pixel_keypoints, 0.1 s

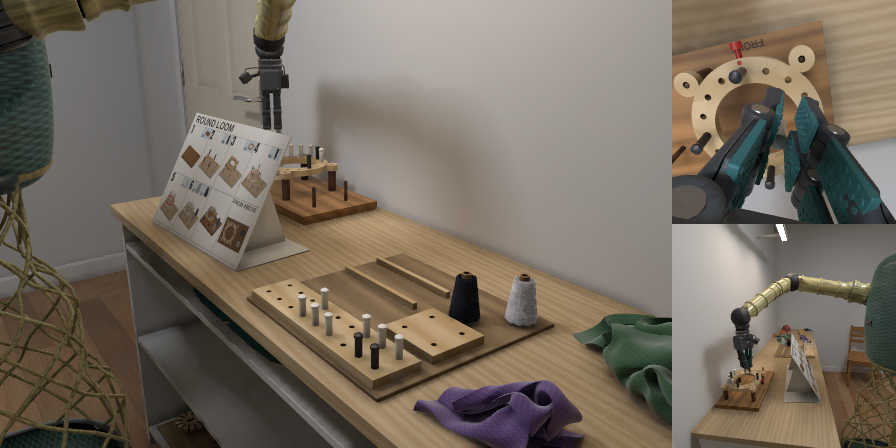R -177 -283 1770, 1 95 32, -9 -32 94, 13. Base. Camera 521, -1 -95 -33

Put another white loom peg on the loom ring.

R429286513431351515431349511 B500500500
